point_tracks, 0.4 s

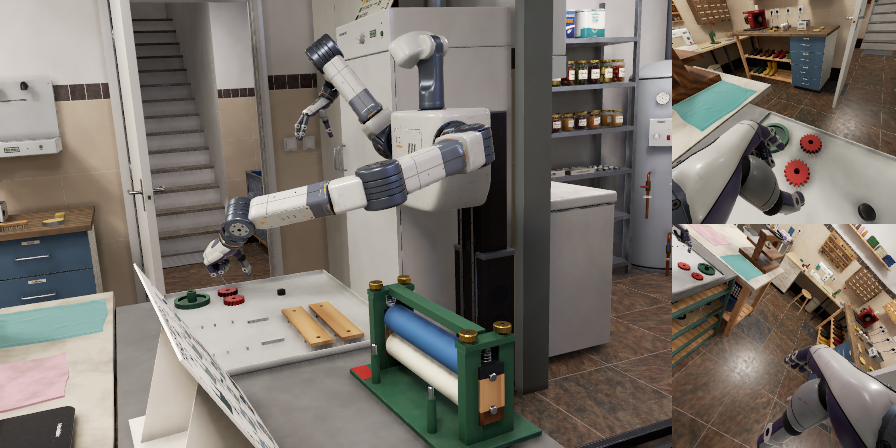R -75 -324 2184, 6 98 20, -93 13 -34, 96, tips 15 -12 123, 21 106 124, 4 106 125, -13 107 122, -28 104 102. L -259 119 1495, 23 74 63, 93 1 -35, 43, tips 15 -7 124, 15 -86 125, 6 -43 74, -10 -40 66, -21 -39 60. Base. Camera 501, -6 -98 -20
0: (312.3, 101.3, 2.160)
1: (329.3, 133.4, 2.204)
2: (299.5, 135.9, 2.164)
3: (0.015, -0.012, 0.123)
4: (0.021, 0.106, 0.124)
5: (0.004, 0.106, 0.125)
6: (-0.013, 0.107, 0.122)
7: (-0.028, 0.104, 0.102)
10: (214.4, 235.8, 1.420)
11: (242.7, 271.0, 1.484)
12: (220.9, 270.1, 1.507)
13: (0.015, -0.007, 0.124)
14: (0.015, -0.086, 0.125)
15: (0.006, -0.043, 0.074)
16: (-0.010, -0.040, 0.066)
17: (-0.021, -0.039, 0.060)
base: (0.000, 0.000, 0.000)

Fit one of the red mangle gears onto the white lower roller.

0: (312.5, 101.1, 2.159)
1: (329.5, 133.2, 2.203)
2: (299.6, 135.7, 2.163)
10: (215.0, 245.4, 1.423)
11: (242.8, 280.2, 1.489)
12: (220.9, 279.0, 1.510)
16: (-0.010, -0.040, 0.065)
